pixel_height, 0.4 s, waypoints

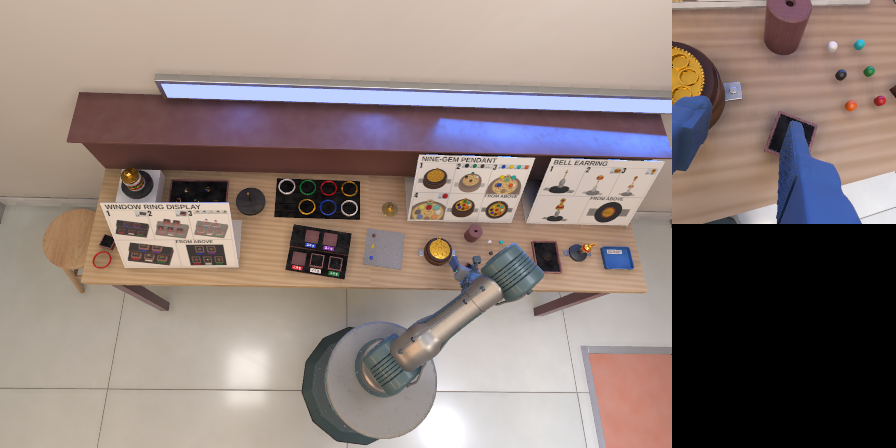R 557 1550 423, 25 82 52, 90 0 -44, 57. Base. Camera 1630, 4 93 36, 100 -4 0

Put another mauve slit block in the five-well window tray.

R480272068498509501500 B500500500
